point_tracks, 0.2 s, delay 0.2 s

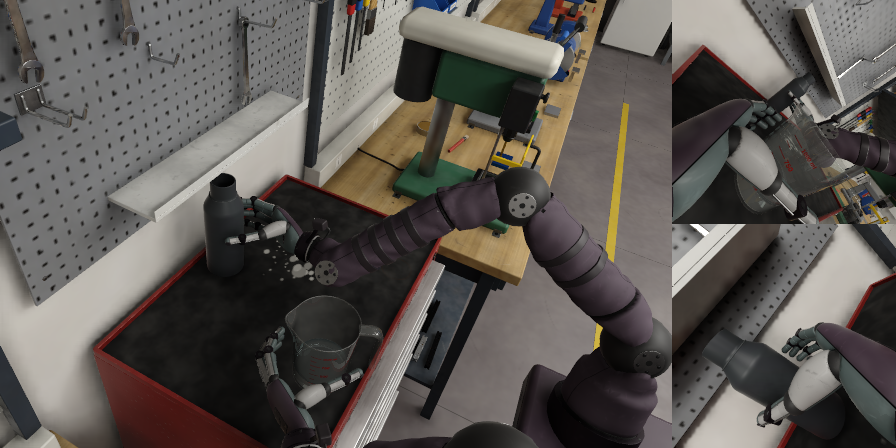R -214 -1 1050, -98 0 -19, -15 -66 74, 98, tips 15 -12 141, 21 101 141, 4 103 140, -13 101 136, -27 102 123. L -30 222 879, 45 -54 72, 89 37 -28, 114, tips 15 36 132, 21 -119 135, 4 -119 134, -12 -120 130, -29 -120 112. Camera 826, 12 -75 -65
0: (289.5, 222.1, 1.073)
1: (231.5, 242.0, 1.006)
2: (231.8, 204.2, 1.094)
3: (0.015, -0.012, 0.141)
4: (0.021, 0.101, 0.141)
5: (0.004, 0.103, 0.140)
6: (-0.013, 0.101, 0.136)
7: (-0.027, 0.102, 0.123)
10: (281.3, 405.9, 0.793)
11: (352.1, 368.4, 0.861)
12: (284.3, 334.3, 0.898)
13: (0.015, 0.036, 0.132)
14: (0.021, -0.119, 0.135)
15: (0.004, -0.119, 0.134)
16: (-0.012, -0.120, 0.130)
17: (-0.029, -0.120, 0.112)

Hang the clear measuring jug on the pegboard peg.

0: (281.3, 222.1, 1.070)
1: (222.6, 239.7, 1.008)
2: (223.6, 206.1, 1.086)
3: (0.015, -0.002, 0.142)
4: (0.021, 0.091, 0.141)
5: (0.004, 0.095, 0.140)
6: (-0.013, 0.098, 0.136)
7: (-0.027, 0.101, 0.121)
10: (288.1, 396.1, 0.809)
11: (357.1, 360.0, 0.877)
12: (290.2, 327.0, 0.914)
13: (0.015, 0.031, 0.134)
14: (0.021, -0.114, 0.138)
15: (0.004, -0.114, 0.138)
16: (-0.012, -0.115, 0.133)
17: (-0.028, -0.115, 0.115)
